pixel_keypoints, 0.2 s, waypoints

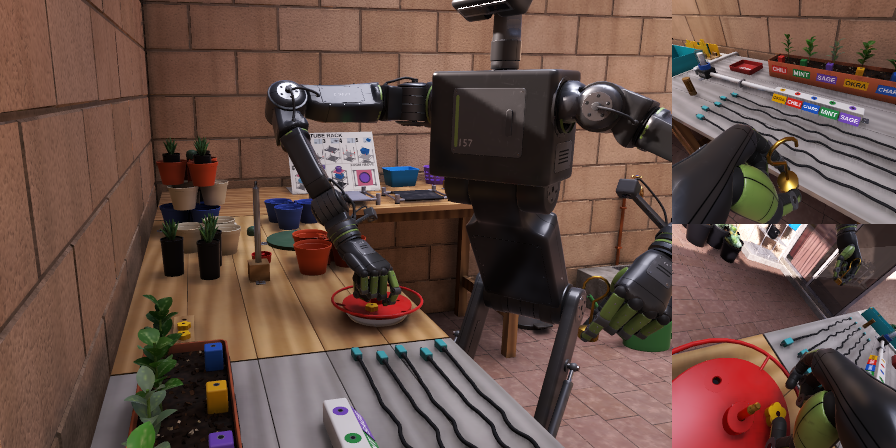R 80 165 1151, 5 99 16, 68 8 -73, 21, tips 17 21 107, 17 72 108, 6 43 68, -10 42 58, -22 40 53. L 355 146 797, -48 75 46, 49 -20 85, 10, tips 16 -29 124, 15 -63 125, 7 -45 63, -10 -43 56, -22 -42 51. Base. Camera 469, 0 -97 -23

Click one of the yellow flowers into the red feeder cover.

R536535498536621491549624494t500500500i500501500m500500505r500499505l501499503 L815564500752650495750659505t501482494i503519493m500500500r500500500l501501501 B500500500
